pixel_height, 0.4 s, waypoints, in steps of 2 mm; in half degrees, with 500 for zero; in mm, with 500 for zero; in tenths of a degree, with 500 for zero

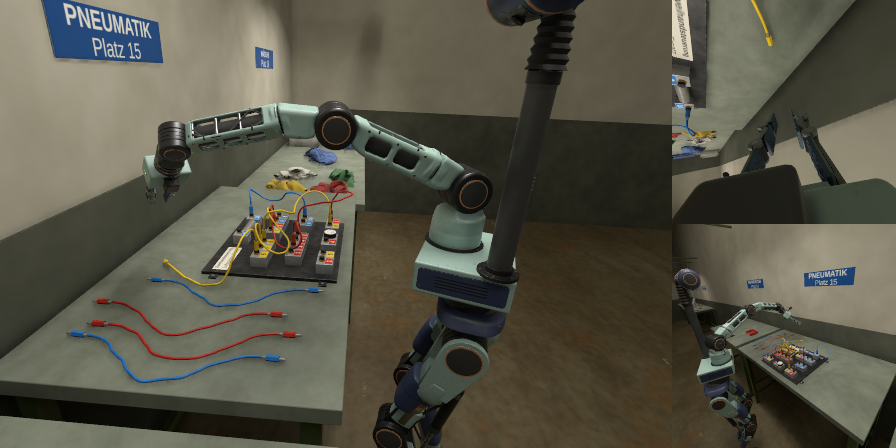R -476 339 979, -47 66 59, -78 0 -62, 28. Base. Camera 1445, 2 38 93, 100 -4 0

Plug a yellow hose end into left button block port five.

R159196553 B499506500
